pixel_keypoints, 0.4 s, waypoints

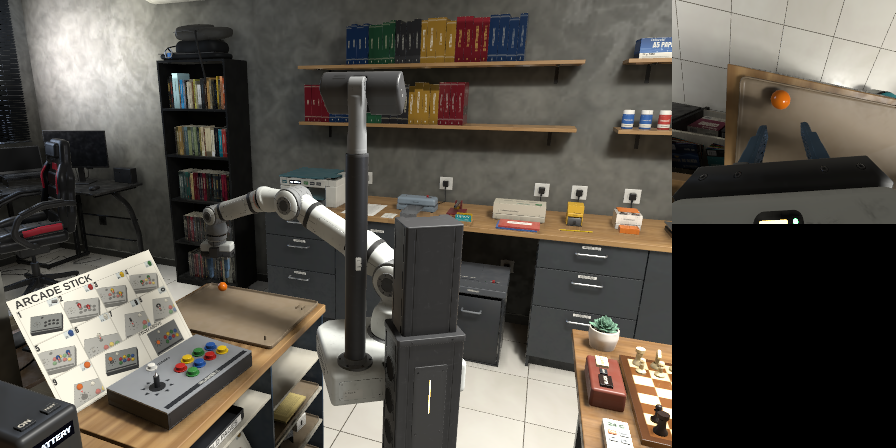R -426 183 1787, 0 96 27, 99 3 -11, 47. Base. Camera 1533, 0 -96 -27

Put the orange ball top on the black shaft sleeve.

R383530521377574521394576520 B500500500
